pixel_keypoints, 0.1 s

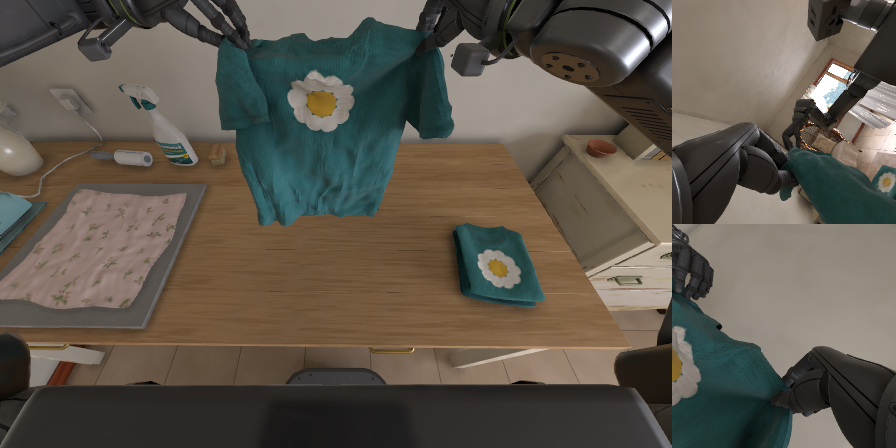R 115 -243 325, -22 -5 97, -26 -96 -11, 0, tips 13 36 105, 19 43 106, 3 40 105, -10 38 102, -23 40 92. L -131 -245 325, 76 34 55, -63 18 75, 0, tips 14 -30 106, 18 -42 106, 3 -41 107, -10 -38 102, -23 -39 92. Base. Head 0 54. Camera 1404, 0 -58 -81

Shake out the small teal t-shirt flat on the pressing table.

R670105457588232472584207472t505537477i496476488m501489493r500501500l500500500 L280112432397224473402211471t505460477i497522489m501513492l500500500 B500500500
